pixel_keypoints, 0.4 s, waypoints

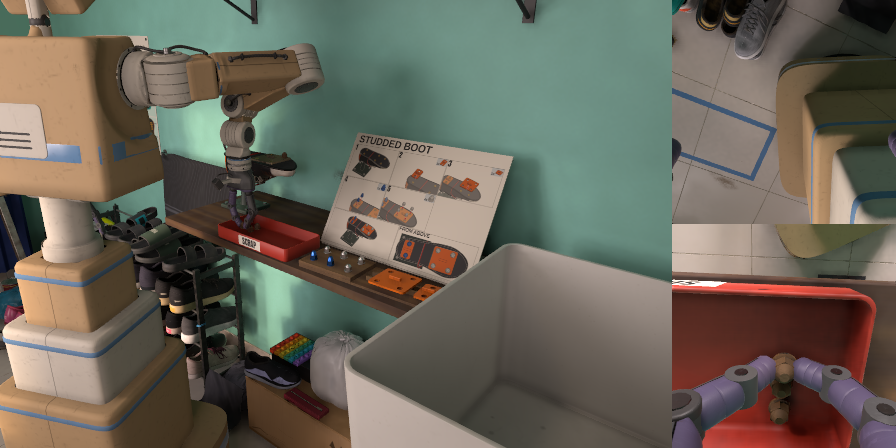R -245 -3 1380, -1 94 35, -76 -23 60, 8, tips 0 -12 145, 0 12 146. L -743 9 1519, 0 94 35, 97 9 -24, 126, tips 0 75 146, 0 -74 147. Base. Camera 1269, 0 -94 -35

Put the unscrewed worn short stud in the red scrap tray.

R405440504410507505405504502t500518491i500473485 L238444500267507500224500500 B500501500
